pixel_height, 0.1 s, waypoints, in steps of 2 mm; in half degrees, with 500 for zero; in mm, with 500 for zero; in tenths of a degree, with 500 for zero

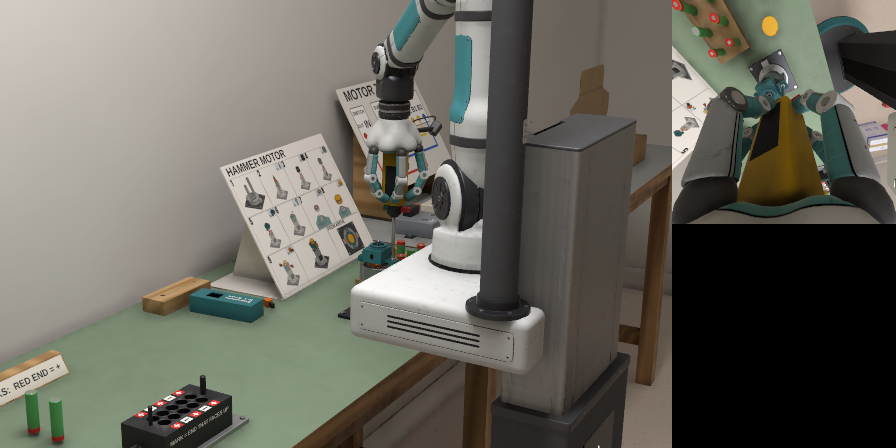R 111 494 1936, 1 100 1, -37 1 -93, 35, tips 0 -29 145, 26 -9 145, 10 21 144, -9 22 144, -24 -9 145. Base. Camera 1594, 0 27 96, 100 0 0

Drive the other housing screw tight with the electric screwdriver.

R391179563500500500485t501544467i450516448m476459452r524457450l549518447 B500499500
